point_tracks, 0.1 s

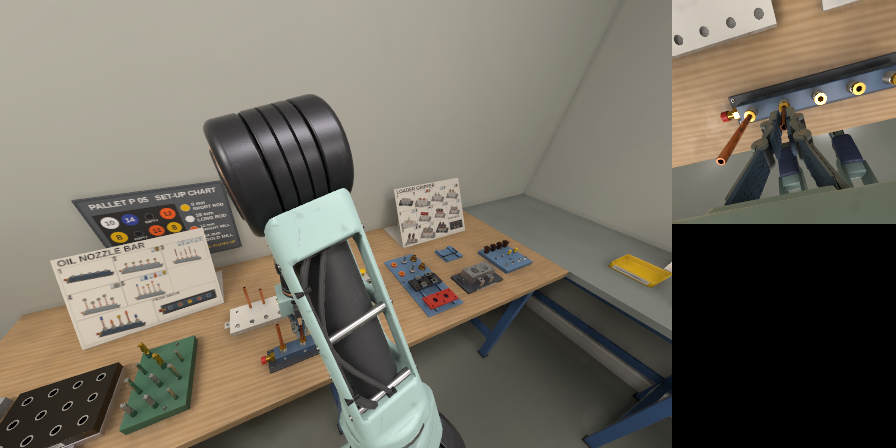R -103 311 661, 0 83 55, 93 -21 31, 9. Base. Camera 740, 0 -83 -55
0: (296.4, 302.4, 0.595)
1: (295.4, 330.0, 0.657)
2: (304.8, 326.6, 0.666)
base: (0.000, 0.000, 0.000)

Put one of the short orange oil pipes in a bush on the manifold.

0: (296.7, 303.8, 0.599)
1: (297.1, 330.5, 0.663)
2: (303.7, 328.2, 0.669)
